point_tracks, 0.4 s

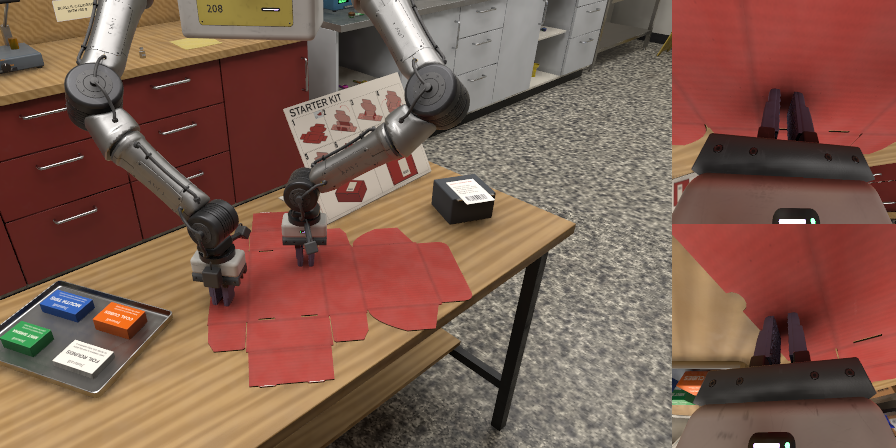R -230 146 1129, 0 85 53, 98 9 -15, 13. L -67 75 1241, 0 85 53, -100 0 1, 13. Base. Camera 740, 0 -85 -53
0: (215.5, 246.1, 1.065)
1: (214.6, 293.6, 1.132)
2: (230.2, 295.4, 1.127)
10: (303.2, 210.7, 1.177)
11: (297.6, 256.6, 1.241)
12: (312.4, 256.6, 1.241)
base: (0.000, 0.000, 0.000)

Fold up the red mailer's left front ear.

0: (216.2, 247.0, 1.066)
1: (215.1, 294.4, 1.132)
2: (230.7, 296.2, 1.128)
10: (294.2, 194.9, 1.173)
11: (289.0, 241.7, 1.237)
12: (303.9, 241.8, 1.237)
